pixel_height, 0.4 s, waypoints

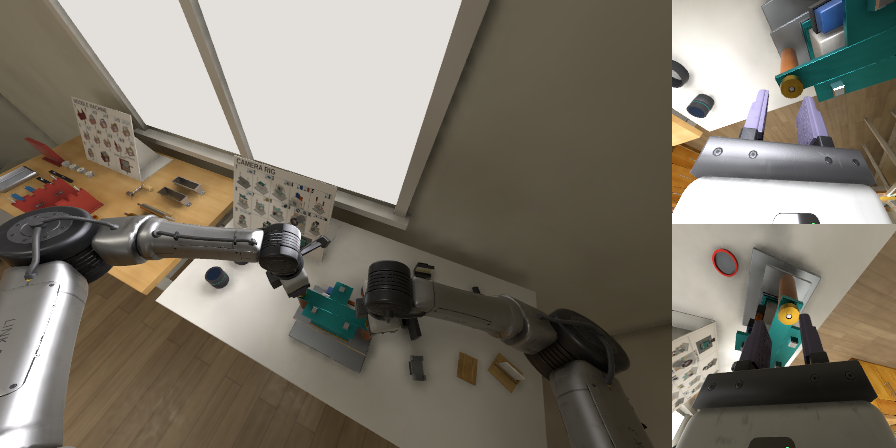R 88 537 139, 0 100 0, 11 0 -99, 37. L -103 540 218, 1 100 0, 50 0 -86, 37. Base. Camera 779, 0 80 60, 100 0 0

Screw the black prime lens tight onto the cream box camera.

R375294229500500500500 L263273234500445500540 B500500500
